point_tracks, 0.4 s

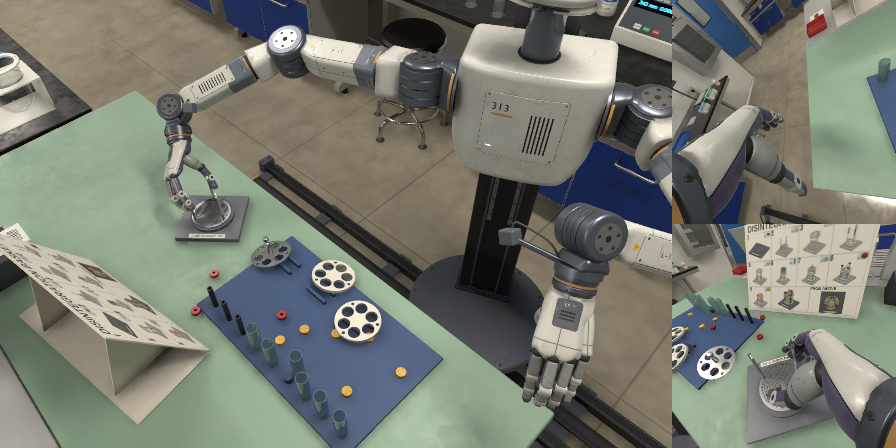R -325 -73 1335, 63 73 25, -56 65 -51, 65, tips 15 11 124, 21 92 126, 4 90 125, -12 90 121, -27 89 109. L 308 211 838, 6 67 74, 36 -70 61, 96, tips 15 12 123, 21 -106 124, 4 -106 125, -13 -107 122, -28 -104 102. Base. Camera 1008, -6 -67 -74
0: (166.9, 155.3, 1.305)
1: (213.5, 182.2, 1.357)
2: (189.8, 204.0, 1.313)
3: (0.015, 0.011, 0.124)
4: (0.021, 0.092, 0.126)
5: (0.004, 0.090, 0.125)
6: (-0.012, 0.090, 0.121)
7: (-0.027, 0.089, 0.109)
10: (555.4, 318.6, 0.749)
11: (541.5, 330.0, 0.873)
12: (530.9, 395.1, 0.802)
13: (0.015, 0.012, 0.123)
14: (0.021, -0.106, 0.124)
15: (0.004, -0.106, 0.125)
16: (-0.013, -0.107, 0.122)
17: (-0.028, -0.104, 0.102)
base: (0.000, 0.000, 0.000)

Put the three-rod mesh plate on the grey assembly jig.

0: (166.9, 155.4, 1.305)
1: (214.5, 181.3, 1.359)
2: (188.6, 205.1, 1.312)
3: (0.015, 0.006, 0.124)
4: (0.021, 0.097, 0.125)
5: (0.004, 0.094, 0.125)
6: (-0.012, 0.095, 0.121)
7: (-0.027, 0.094, 0.108)
10: (555.3, 318.7, 0.749)
11: (541.5, 330.0, 0.873)
12: (530.8, 395.2, 0.802)
